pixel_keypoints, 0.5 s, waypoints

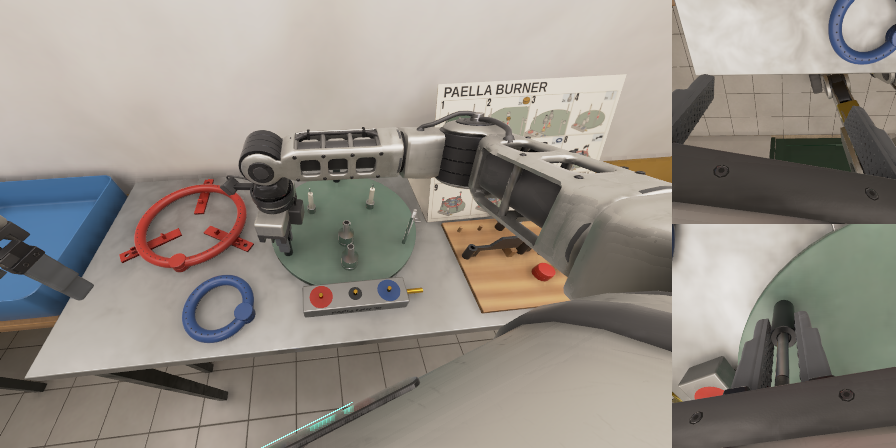R -104 36 526, 0 63 78, 7 -78 63, 19. L -358 67 297, 0 62 78, 99 11 -9, 110. Base. Head -22 52. Camera 1340, 0 -62 -78

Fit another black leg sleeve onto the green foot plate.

R440465500447539493452510506 L100485500 B500500500
